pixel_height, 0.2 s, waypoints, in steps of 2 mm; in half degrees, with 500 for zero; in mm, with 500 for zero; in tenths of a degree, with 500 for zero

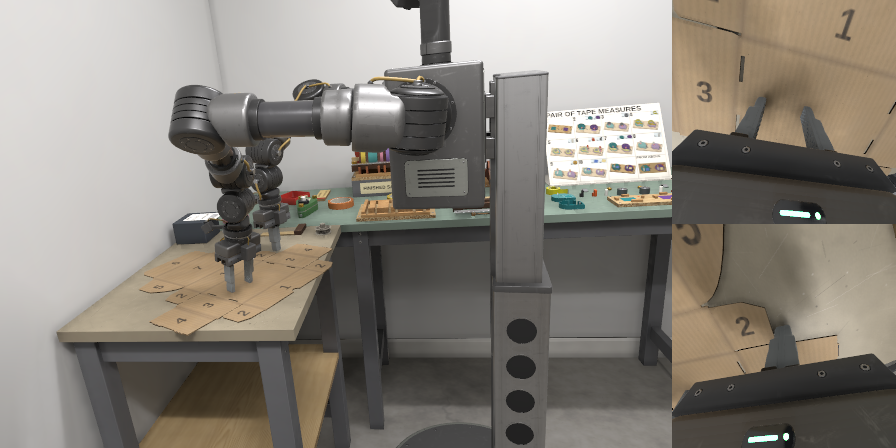R -226 469 1342, 0 100 0, 57 0 82, 0. L -287 468 1093, -14 99 9, 57 0 82, 50. Base. Camera 1365, -3 30 95, 100 10 0

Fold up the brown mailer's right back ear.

R276248444500500500500 L240284445500500500500 B500500500
